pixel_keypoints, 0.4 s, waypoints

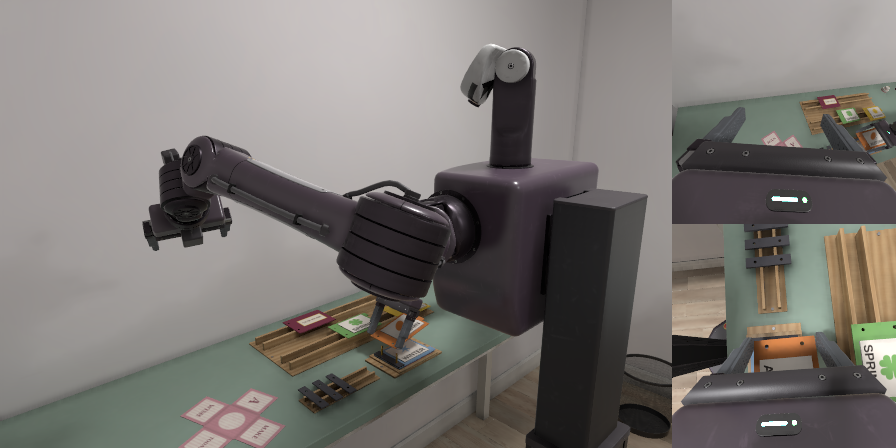R 126 286 1202, -37 92 -9, -63 -18 76, 90. L -266 23 856, -25 35 90, 93 -19 33, 110. Base. Camera 648, -3 -97 -25

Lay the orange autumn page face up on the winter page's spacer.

R569609484568687487538665483 L351480500390507500317528500 B500500500
